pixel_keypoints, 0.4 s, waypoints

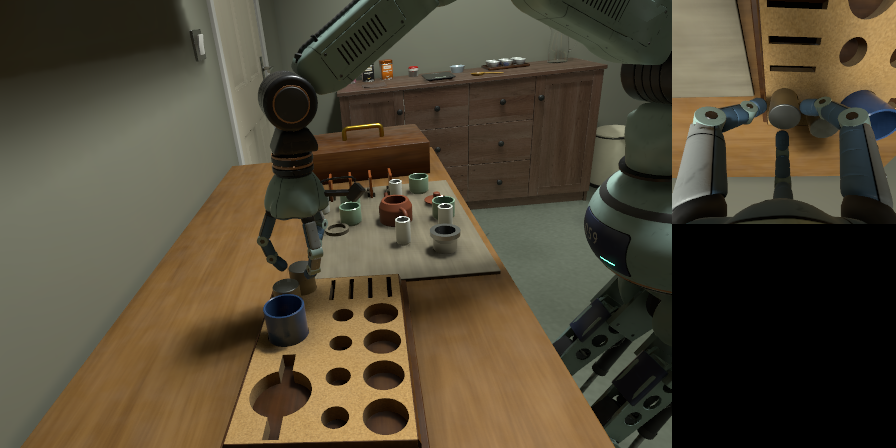R -54 61 731, 5 91 41, -53 37 -76, 45, tips 0 -31 146, 25 15 145, -28 13 147. Base. Camera 437, -11 -90 -41

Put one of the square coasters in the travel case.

R458386535479483531450505533t500499501i503501501m499503500 B500500500
